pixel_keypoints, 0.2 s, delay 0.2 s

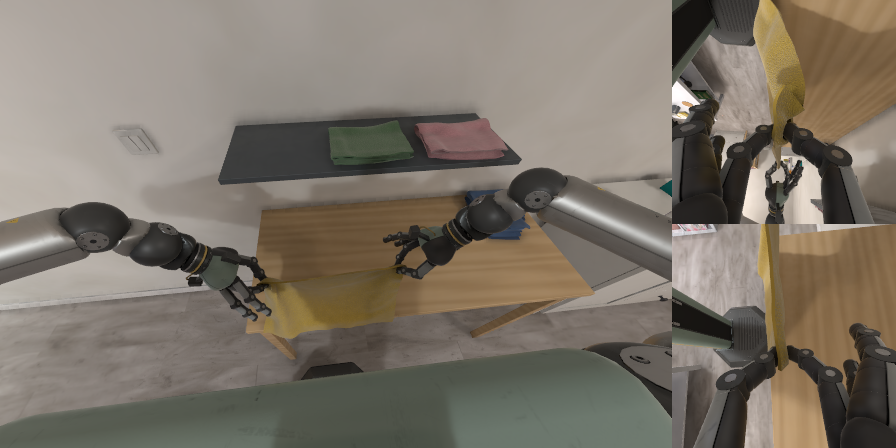R 168 109 578, -56 55 62, -10 -78 61, 0, tips 0 -9 145, 23 78 145, 0 7 148, -23 78 145. L -182 142 551, 57 46 68, -11 -78 61, 0, tips 0 7 144, 23 -78 145, 0 -5 148, -23 -78 145. Base. Head -6 52. Camera 766, 0 -62 -79

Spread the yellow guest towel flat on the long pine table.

R601524512564564510561553510t500527484i500500500m500459471r500500500 L381556513427576511426587511t500475486i500500500m500541470r500500500 B500500500 E500499
